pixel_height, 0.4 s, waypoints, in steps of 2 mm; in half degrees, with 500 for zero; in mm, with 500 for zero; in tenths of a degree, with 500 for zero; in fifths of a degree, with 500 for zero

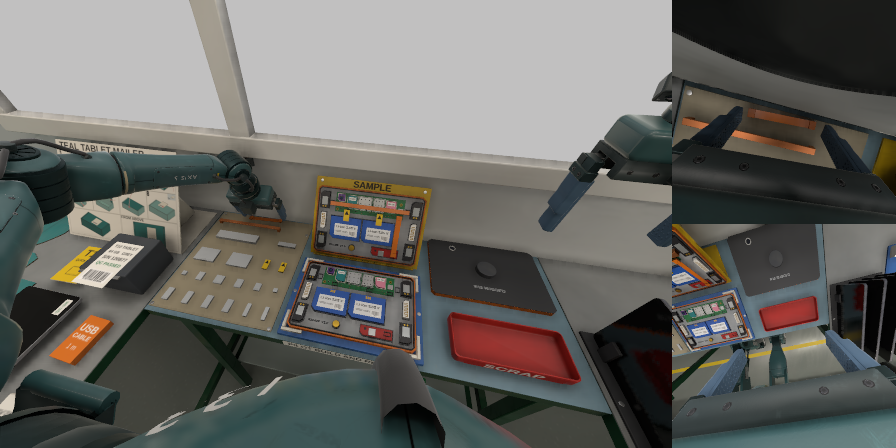R 324 207 214, 0 100 0, 98 0 -21, 110. L -212 479 549, 6 94 34, 99 0 -16, 110. Base. Head 12 43. Camera 1265, 0 69 73, 100 0 0

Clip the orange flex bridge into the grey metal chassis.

L264217385500500500500
